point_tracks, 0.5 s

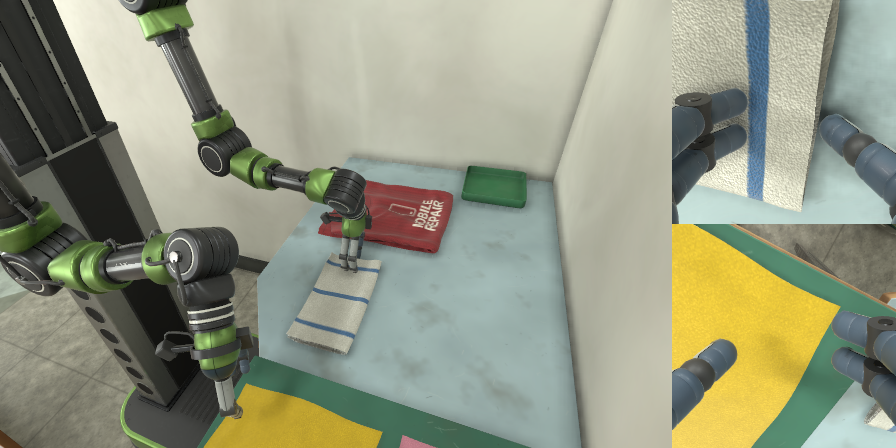R -158 260 598, 6 80 60, -18 -59 79, 55, tips 0 -37 145, 12 36 147, -12 36 146. L 47 92 966, 1 87 49, 34 -47 82, 42, tips 0 30 145, 12 -29 146, -12 -29 147. Base. Camera 676, -6 -80 -60
0: (216.7, 340.7, 0.525)
1: (235.0, 409.6, 0.568)
2: (236.5, 365.6, 0.627)
3: (0.000, -0.037, 0.145)
4: (0.012, 0.036, 0.147)
5: (-0.012, 0.036, 0.146)
10: (353.8, 217.9, 0.907)
11: (356.8, 252.4, 0.991)
12: (349.5, 265.6, 0.941)
13: (0.000, 0.030, 0.145)
14: (0.012, -0.029, 0.146)
15: (-0.012, -0.029, 0.147)
base: (0.000, 0.000, 0.000)

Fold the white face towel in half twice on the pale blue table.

0: (217.3, 340.9, 0.525)
1: (235.5, 409.9, 0.568)
2: (237.0, 365.6, 0.628)
3: (0.000, -0.036, 0.145)
4: (0.012, 0.035, 0.147)
5: (-0.012, 0.035, 0.146)
10: (353.8, 218.9, 0.908)
11: (356.1, 254.4, 0.989)
12: (350.0, 265.5, 0.946)
13: (0.000, 0.024, 0.146)
14: (0.012, -0.023, 0.146)
15: (-0.012, -0.023, 0.147)
